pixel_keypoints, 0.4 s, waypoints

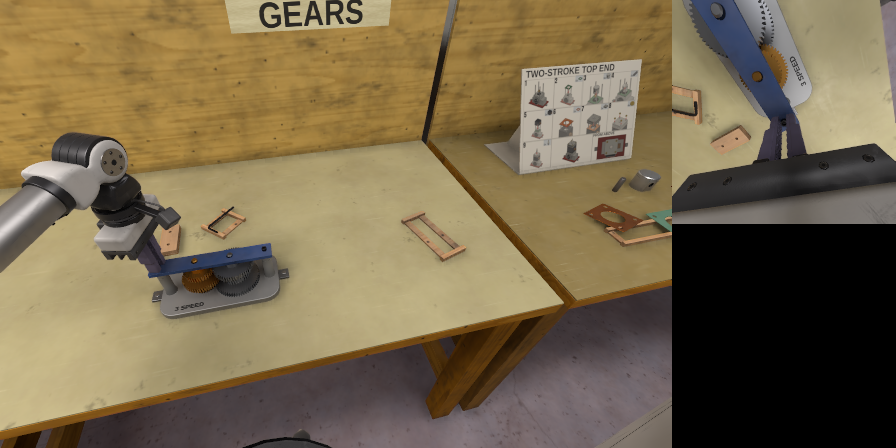R -337 72 586, -1 72 69, -3 69 -72, 9. Base. Camera 556, 0 -73 -68

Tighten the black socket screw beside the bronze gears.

R290485500330547500308565500 B500500500
